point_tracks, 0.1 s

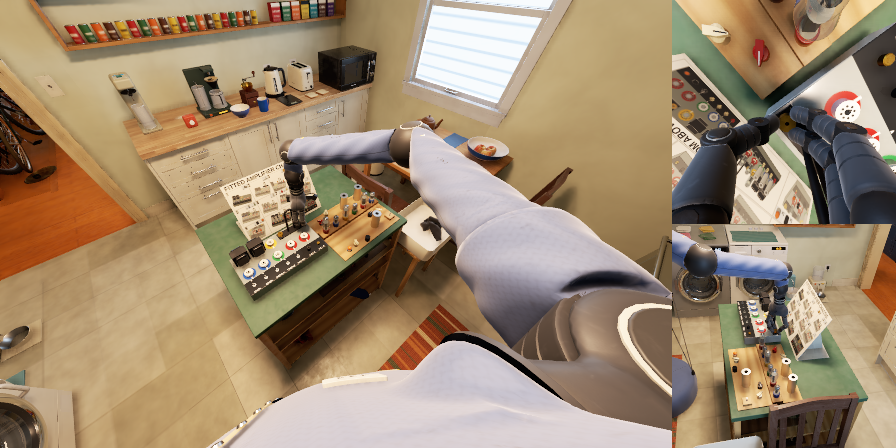R -167 -23 1083, -1 65 76, -1 76 -65, 11, tips 0 -17 176, 15 17 178, -15 17 178. Base. Head -17 49. Camera 1736, 1 -65 -76
0: (297.5, 200.2, 0.992)
1: (300.8, 216.0, 1.093)
2: (300.2, 220.7, 1.073)
3: (0.000, -0.017, 0.176)
4: (0.015, 0.017, 0.178)
5: (-0.015, 0.017, 0.178)
base: (0.000, 0.000, 0.000)
head: (-0.294, 0.847)

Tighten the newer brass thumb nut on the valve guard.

0: (297.3, 200.3, 0.991)
1: (300.6, 216.2, 1.092)
2: (300.1, 220.7, 1.073)
3: (0.000, -0.018, 0.176)
4: (0.015, 0.018, 0.178)
5: (-0.015, 0.018, 0.178)
